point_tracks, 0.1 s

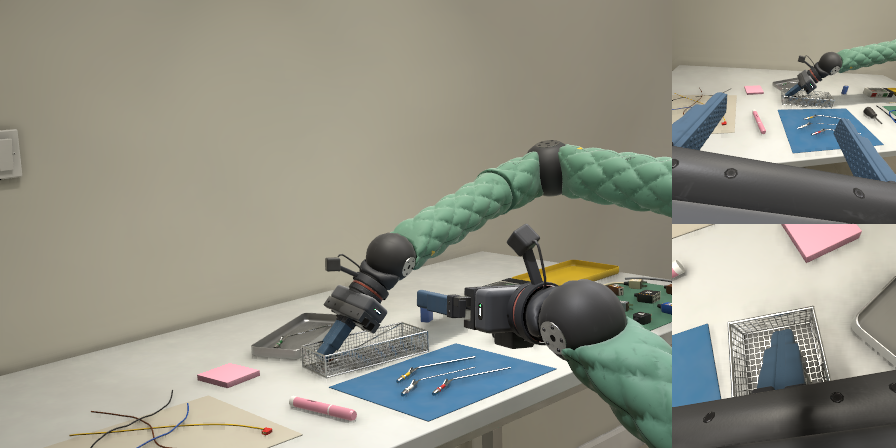R -20 225 1675, -56 80 -21, -55 -17 82, 0. L 162 90 1191, -46 -6 89, 89 -2 46, 110. Camera 534, -5 -98 -17
0: (362.1, 296.5, 1.700)
1: (326.6, 354.3, 1.666)
2: (320.4, 351.1, 1.683)
10: (527.6, 309.2, 1.085)
11: (508.2, 293.3, 1.221)
12: (421.2, 298.7, 1.162)

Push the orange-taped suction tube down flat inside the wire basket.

0: (362.4, 297.8, 1.700)
1: (327.6, 356.0, 1.665)
2: (321.3, 352.8, 1.682)
10: (527.6, 309.2, 1.085)
11: (508.2, 293.3, 1.221)
12: (421.2, 298.7, 1.161)
